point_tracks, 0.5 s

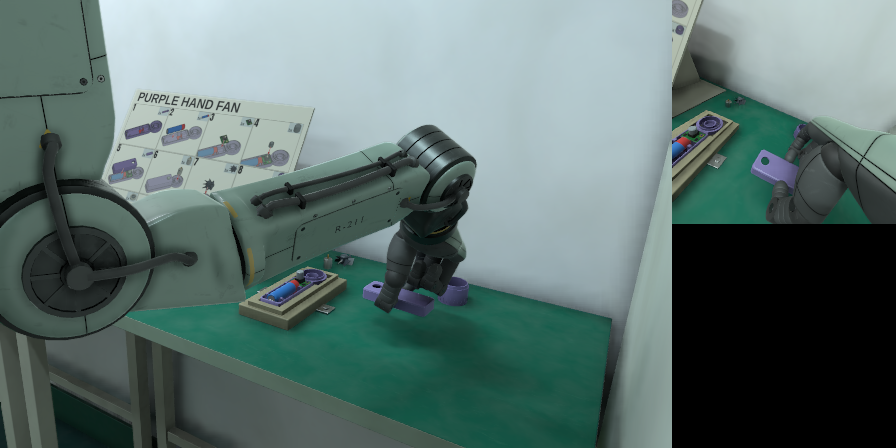R 88 108 741, -27 87 42, 55 -22 81, 17, tips 23 30 129, 23 81 131, 8 53 76, -13 51 68. Camera 368, 5 -95 -30
0: (426.7, 225.8, 0.691)
1: (391.5, 304.9, 0.726)
2: (403.6, 295.9, 0.756)
3: (0.023, 0.030, 0.129)
4: (0.023, 0.081, 0.131)
5: (0.008, 0.053, 0.076)
6: (-0.013, 0.051, 0.068)

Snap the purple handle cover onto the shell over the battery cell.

0: (388.8, 214.1, 0.695)
1: (361.6, 288.2, 0.747)
2: (374.0, 285.1, 0.760)
3: (0.023, 0.038, 0.126)
4: (0.024, 0.072, 0.127)
6: (-0.013, 0.050, 0.068)
